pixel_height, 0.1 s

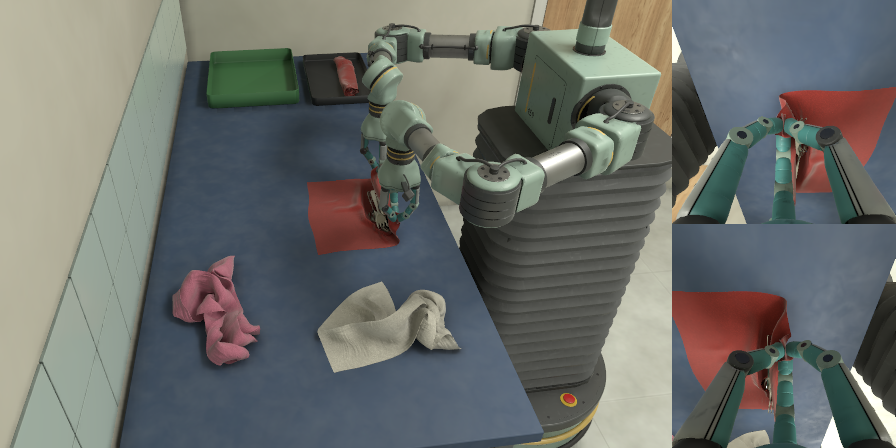R 109 801 1296, 0 100 -1, 93 -1 -37, 1, tips 0 -6 147, 8 6 147, -8 6 147. L 137 800 1087, 0 100 1, -80 1 -60, 1, tips 0 7 147, 7 -5 147, -8 -6 146. Base. Camera 874, 0 61 80, 100 0 0

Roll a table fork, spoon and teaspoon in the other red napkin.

R369167068501500500551t500535472i460475456m539475457 L386217069499499500550t500466473i460524455m540523459 B500500500
